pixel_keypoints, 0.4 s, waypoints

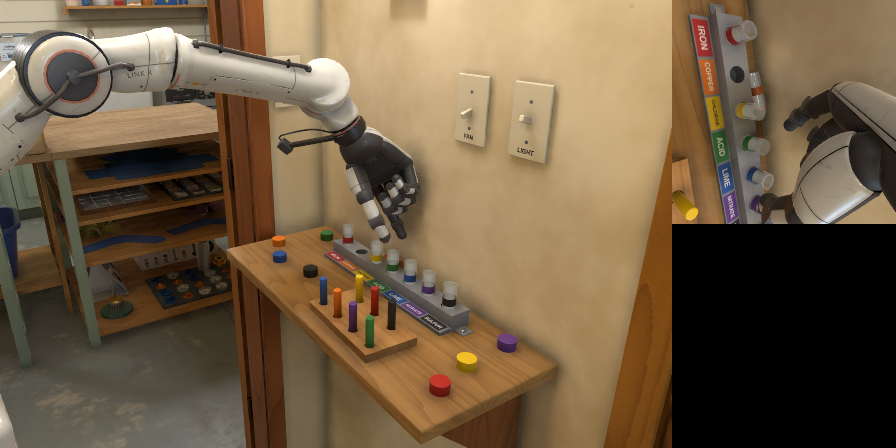R 102 14 1051, 32 94 -14, 45 -2 89, 52, tips 22 31 177, 30 146 176, 9 62 105, -14 57 94, -30 55 85. Camera 528, -1 -93 -37

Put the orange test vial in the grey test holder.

R531427505546513501561512506t500500500i500503499m500500500l500500501
